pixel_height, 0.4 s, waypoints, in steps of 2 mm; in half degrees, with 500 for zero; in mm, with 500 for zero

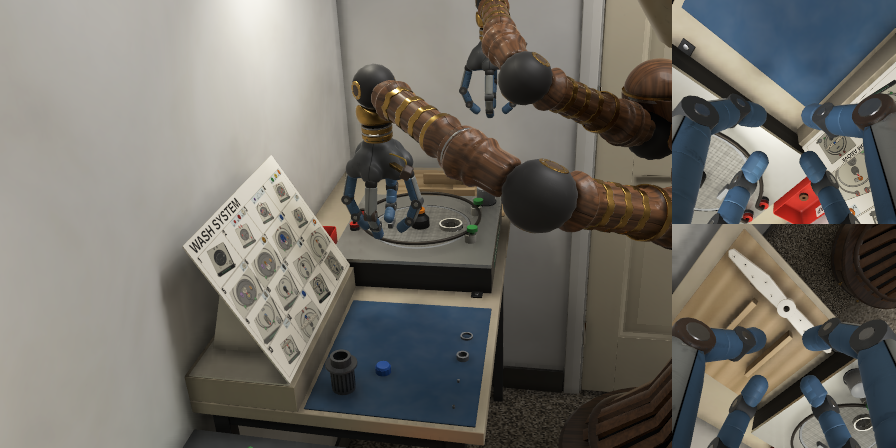R 364 571 1859, 0 100 0, -26 0 -97, 55, tips 0 -37 179, 37 0 179, 0 38 179, -37 0 179. L 37 621 1304, 0 100 0, -35 0 -94, 54, tips 0 37 179, 37 0 179, 0 -37 179, -37 0 179. Camera 1679, -4 43 90, 100 10 0

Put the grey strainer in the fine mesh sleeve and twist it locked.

R490106554500500500501i501500500r500500500 L363247529499444500501t500500500i500499500m499499500r499500500
